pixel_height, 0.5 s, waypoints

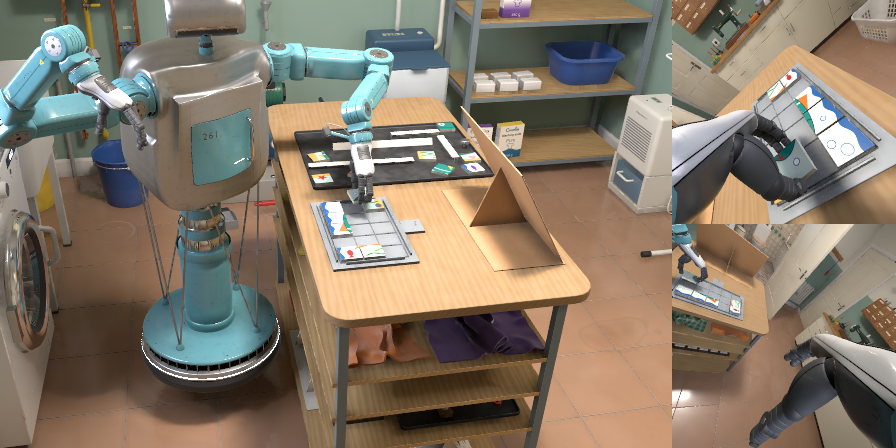R -453 688 1492, 0 100 0, 90 0 -43, 96, tips 15 -12 123, 21 106 124, 4 106 125. L 84 994 1815, -3 99 10, -31 -10 95, 50, tips 16 -13 124, 24 -78 125, 7 -78 125. Base. Camera 1050, 1 52 86, 100 -2 0

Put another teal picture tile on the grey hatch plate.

R120136362 L352197042501513501485t501489499i500505500m500505499 B500500500
